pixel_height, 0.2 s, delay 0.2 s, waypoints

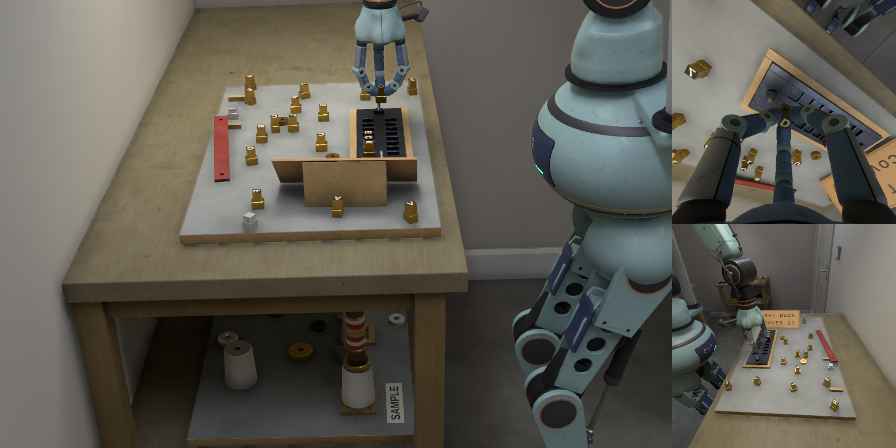R 53 630 1627, -1 100 1, 4 1 -100, 11, tips 0 -11 146, 13 7 147, -13 7 147. Base. Camera 722, -2 49 87, 100 4 0

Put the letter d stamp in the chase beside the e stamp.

R369105090499505501489t500504498i491498497m508496496 B499500500
